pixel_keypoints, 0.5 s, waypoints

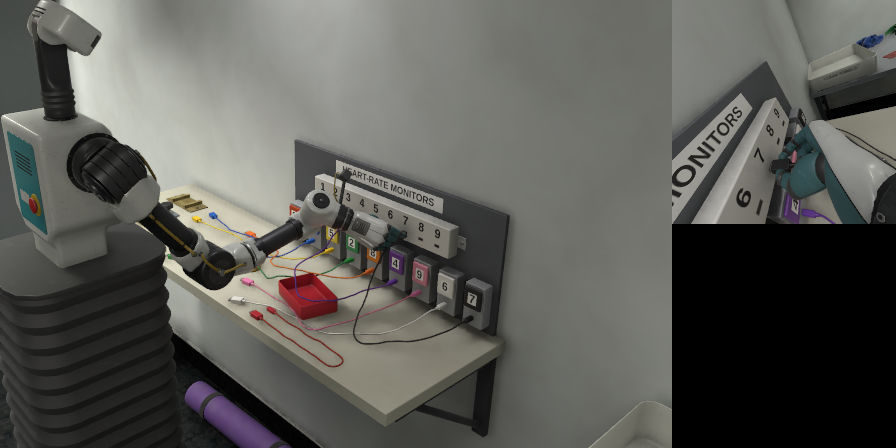R 159 24 1840, 71 20 68, 59 36 -72, 4, tips 11 35 123, 16 61 126, 7 45 63, -10 43 55, -22 42 51. Base. Camera 1829, 1 -91 -41

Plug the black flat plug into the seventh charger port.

R531497503561509502565512505t508529488i506467484m500500500r500500500l500500500 B500500500
